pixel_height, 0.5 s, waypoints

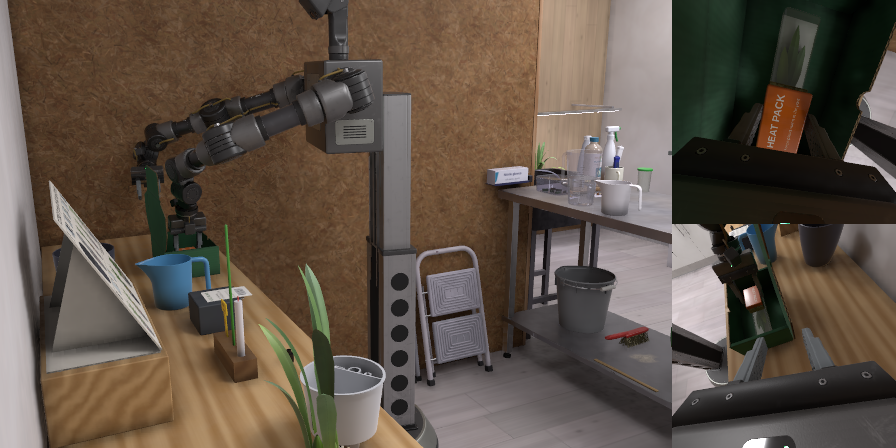R -656 417 2210, 22 60 -77, -96 0 -28, 50. L -484 557 1995, -10 97 22, 91 0 41, 59. Base. Camera 624, 0 23 97, 100 2 0

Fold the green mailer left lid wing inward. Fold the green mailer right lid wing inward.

R148194207 L187243085500500500513 B500500500
